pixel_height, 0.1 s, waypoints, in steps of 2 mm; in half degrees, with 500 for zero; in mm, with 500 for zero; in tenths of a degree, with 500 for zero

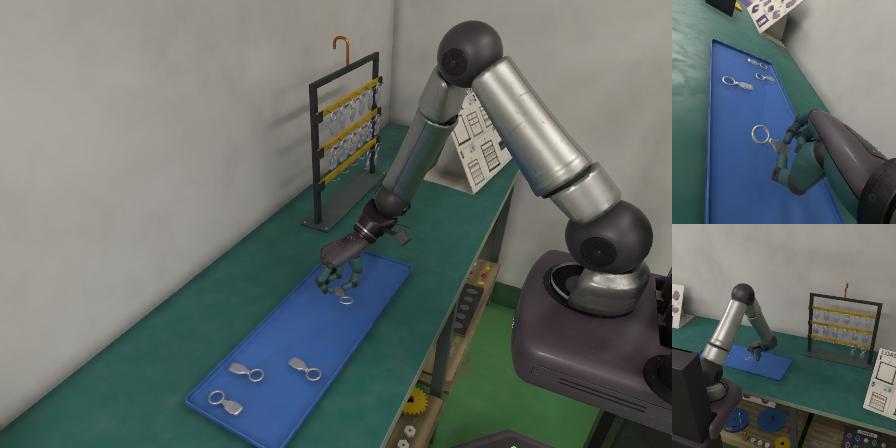R -7 676 785, -12 98 -14, -91 -17 -38, 8, tips 18 31 106, 19 63 108, 7 45 63, -10 42 56, -22 42 51. Base. Camera 1496, -1 54 84, 100 1 0

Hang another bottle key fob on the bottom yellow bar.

R345268417482538507492t501508496i500492497m500499500r500499501l500500500 B500500500
